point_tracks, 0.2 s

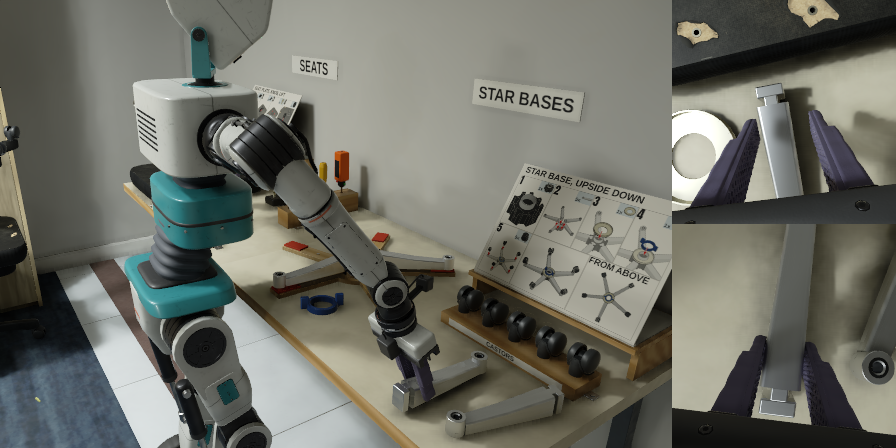R 158 306 1048, 29 80 53, 57 30 -77, 37. L -409 -134 2082, -19 75 63, 87 -17 46, 52. Base. Camera 692, 1 -94 -35
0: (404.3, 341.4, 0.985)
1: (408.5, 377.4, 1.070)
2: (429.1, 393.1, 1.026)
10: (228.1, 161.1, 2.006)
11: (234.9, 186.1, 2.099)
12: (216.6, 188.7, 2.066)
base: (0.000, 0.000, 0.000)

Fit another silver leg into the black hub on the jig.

0: (404.8, 320.3, 0.972)
1: (416.2, 363.1, 1.043)
2: (423.5, 368.3, 1.027)
10: (227.9, 161.2, 2.007)
11: (234.8, 186.1, 2.099)
12: (216.5, 188.8, 2.066)
